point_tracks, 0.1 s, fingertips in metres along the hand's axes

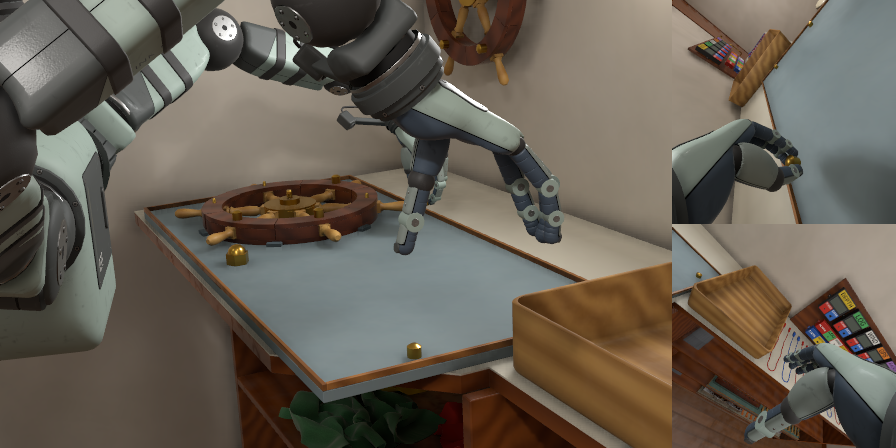R 97 6 686, 7 96 28, 98 -12 18, 81, tips 13 -10 103, 18 89 104, 3 90 105, -11 90 102. L 136 -42 1488, 8 96 26, -54 -18 82, 8, tips 13 -28 104, 21 -48 105, 5 -49 105, -8 -34 50. Base. Camera 438, -7 -96 -27
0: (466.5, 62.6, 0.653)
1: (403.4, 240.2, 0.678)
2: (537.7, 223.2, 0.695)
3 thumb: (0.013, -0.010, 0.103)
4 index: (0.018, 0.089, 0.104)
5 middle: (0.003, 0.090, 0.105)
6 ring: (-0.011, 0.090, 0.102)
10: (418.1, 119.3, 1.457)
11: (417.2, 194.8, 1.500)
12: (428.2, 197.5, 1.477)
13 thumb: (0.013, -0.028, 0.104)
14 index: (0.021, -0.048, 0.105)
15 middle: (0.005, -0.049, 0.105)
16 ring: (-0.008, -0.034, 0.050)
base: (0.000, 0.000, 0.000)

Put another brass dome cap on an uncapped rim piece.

0: (467.0, 62.8, 0.653)
1: (403.7, 240.4, 0.677)
2: (538.0, 223.6, 0.695)
10: (390.8, 109.8, 1.503)
11: (392.0, 183.8, 1.541)
12: (399.4, 185.6, 1.524)
13 thumb: (0.014, -0.038, 0.101)
14 index: (0.019, -0.043, 0.103)
15 middle: (0.005, -0.044, 0.103)
16 ring: (-0.008, -0.034, 0.049)
